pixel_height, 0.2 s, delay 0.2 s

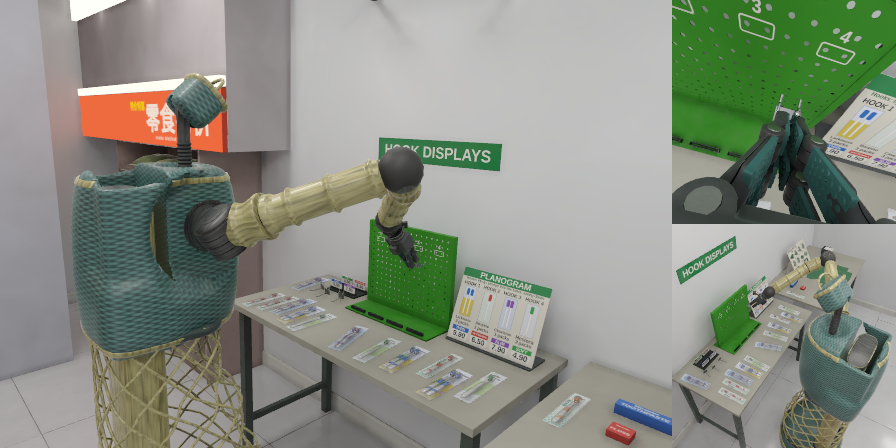R 292 513 1773, 47 75 46, 69 1 -72, 2. Base. Camera 798, 0 21 98, 100 -2 0

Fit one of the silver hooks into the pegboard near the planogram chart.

R425252315501501497498 B500500500
